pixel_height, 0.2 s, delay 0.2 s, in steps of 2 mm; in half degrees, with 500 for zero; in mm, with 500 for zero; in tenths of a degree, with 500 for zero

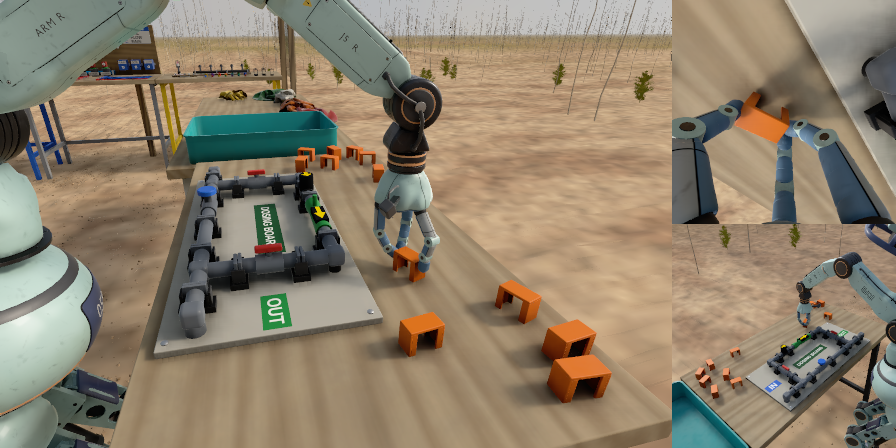R 109 341 600, 0 100 0, -58 -1 81, 29, tips 0 -56 146, 4 4 146, -5 4 146. Base. Camera 1197, 0 43 90, 100 1 0

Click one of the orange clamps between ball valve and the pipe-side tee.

R392229448500502500515t500546487i461476451m540476451
